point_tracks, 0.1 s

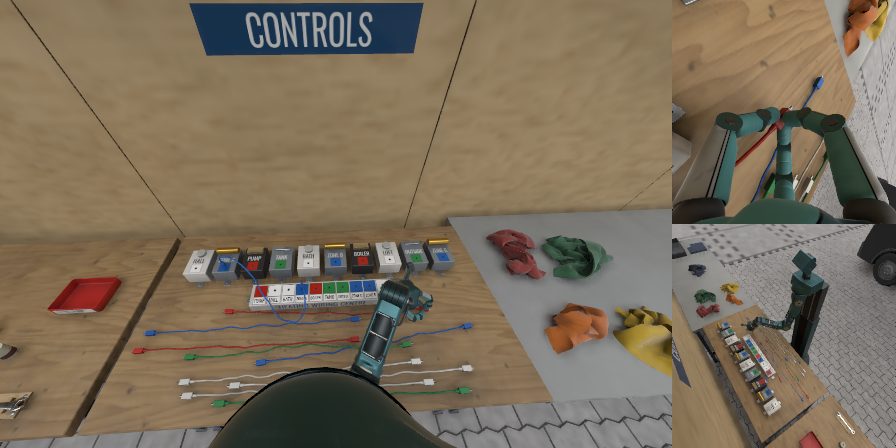R 284 272 730, 71 51 48, 32 37 -87, 8, tips 0 -15 151, 7 4 148, -13 8 152. Base. Camera 771, 0 -70 -72
0: (401.4, 293.0, 0.672)
1: (419.3, 303.4, 0.742)
2: (425.0, 309.5, 0.718)
3: (0.000, -0.015, 0.151)
4: (0.007, 0.004, 0.148)
5: (-0.013, 0.008, 0.152)
base: (0.000, 0.000, 0.000)

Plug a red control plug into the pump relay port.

0: (395.6, 291.2, 0.652)
1: (415.5, 300.2, 0.723)
2: (420.3, 304.1, 0.705)
3: (0.000, -0.008, 0.149)
4: (0.006, 0.004, 0.148)
5: (-0.004, 0.001, 0.147)
